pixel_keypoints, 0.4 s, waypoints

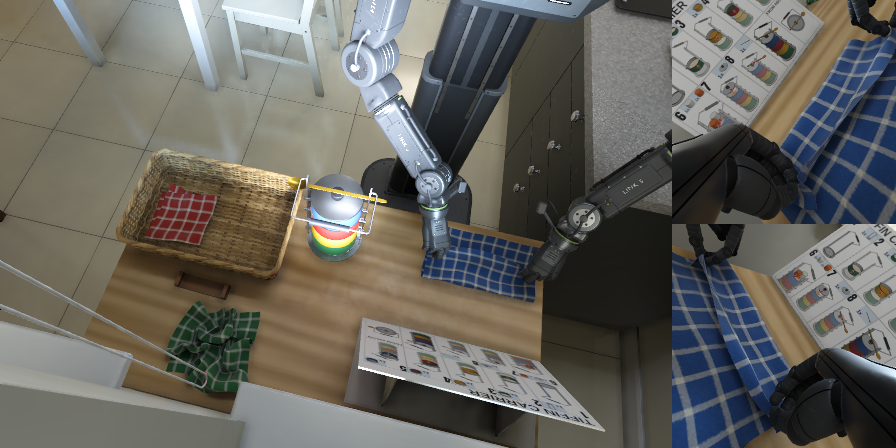R 245 58 1126, -4 42 91, 23 89 -40, 0, tips 14 36 102, 20 48 104, 6 48 103, -8 36 47, -19 35 43. L 468 117 1109, -4 43 90, 58 -73 37, 0, tips 13 -37 102, 20 -47 104, 5 -47 104, -9 -36 47, -18 -35 43. Base. Camera 1069, 4 -42 -91

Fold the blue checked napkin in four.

R610499506596523506599534506t500503499i500499499m500499500r500500500l501500500 L711539506690561506686570506t500497499i499501499m500502499r500500500l501501501 B500500500
